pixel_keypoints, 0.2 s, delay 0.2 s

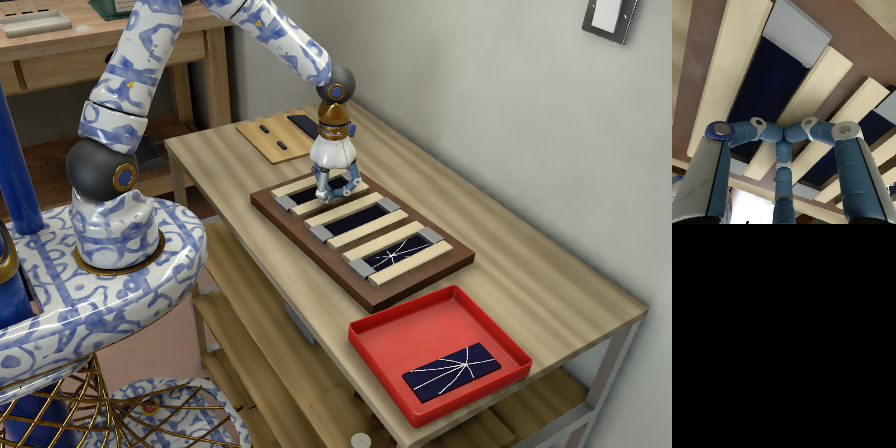R -10 -56 1281, -4 80 60, 60 50 -63, 4, tips 0 -10 132, 9 5 132, -9 5 132. Base. Camera 1592, 3 -80 -59

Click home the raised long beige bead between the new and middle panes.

R496393507492465505497470508t500503498i495497496m505497496
